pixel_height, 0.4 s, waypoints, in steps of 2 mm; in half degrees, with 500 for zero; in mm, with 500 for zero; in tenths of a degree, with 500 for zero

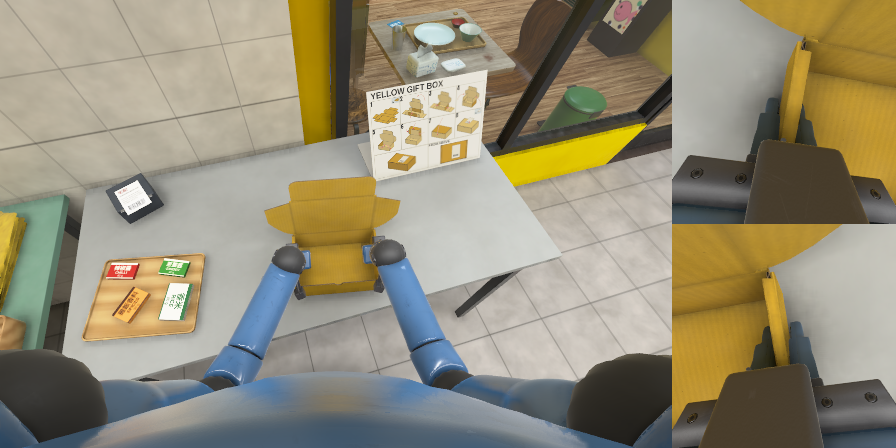R 117 872 430, -3 88 48, 100 -2 9, 15. L -122 880 405, -6 90 44, 100 2 9, 13. Base. Camera 1684, 0 86 52, 100 0 0

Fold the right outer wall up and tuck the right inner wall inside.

R374254394499500497494 L294260397503499503487
